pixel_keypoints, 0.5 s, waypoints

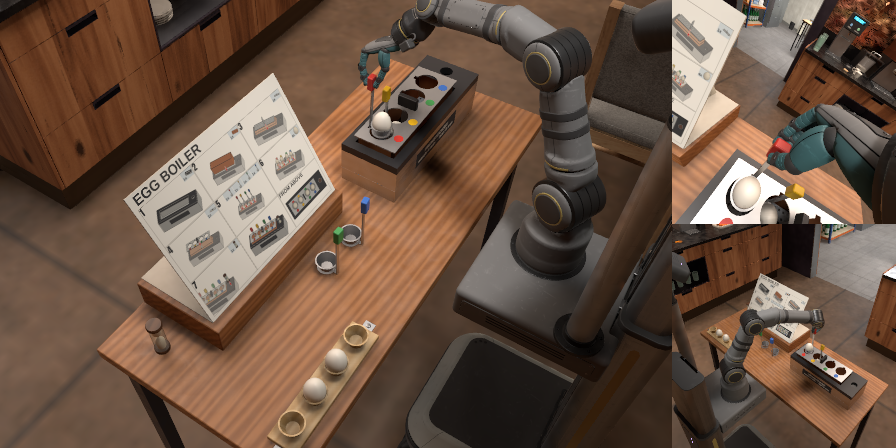R 77 -310 1453, -13 82 56, -83 -40 39, 9, tips 13 28 104, 18 49 105, 3 50 104. Base. Camera 1180, -1 -64 -77

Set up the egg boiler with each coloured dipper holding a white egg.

R542236528537315528529310525t503514496i499491497m500496498 B500500500
